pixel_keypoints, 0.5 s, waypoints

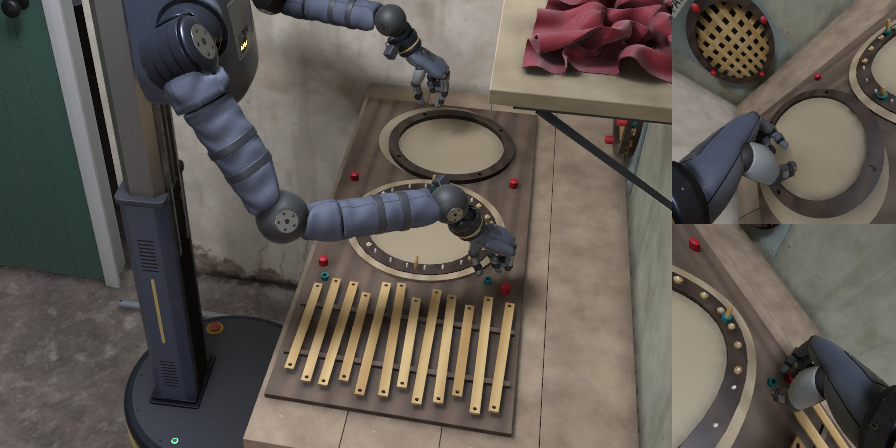R 308 89 1836, 1 77 63, 98 -15 16, 13, tips 15 27 124, 15 66 125, 6 43 75, -10 40 66, -22 39 60. L 225 -292 2186, 1 77 64, -98 -13 17, 12, tips 15 -28 124, 15 -66 126, 6 -44 74, -10 -40 66, -21 -39 60. Base. Camera 1285, -1 -77 -63

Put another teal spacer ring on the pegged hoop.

R656513510642583509659578510t500500500i500500500m500500500r500500499l500500500 L595250500585315500600317500t500500500i500500500m500500500r500500499l501500499 B500500500
